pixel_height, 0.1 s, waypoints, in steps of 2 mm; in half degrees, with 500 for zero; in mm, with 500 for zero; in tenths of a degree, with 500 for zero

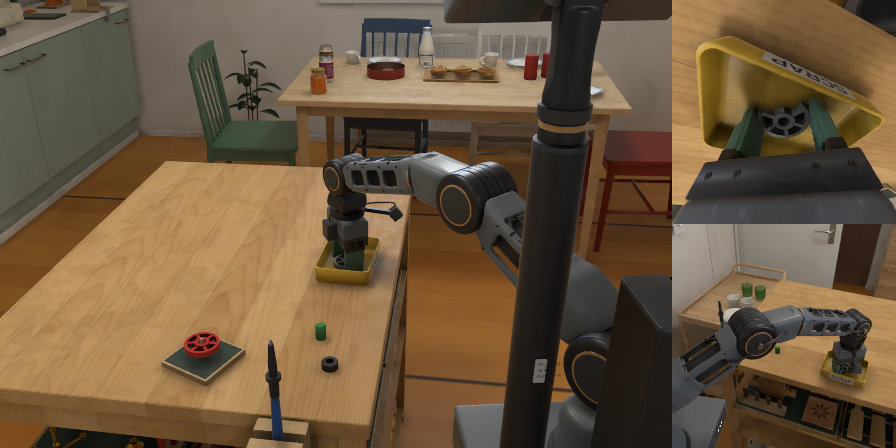R 8 700 1251, 0 100 1, 36 1 -93, 58. Base. Camera 1579, -1 44 90, 100 2 0

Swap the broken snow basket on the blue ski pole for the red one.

R347258440499500500513 B500500500
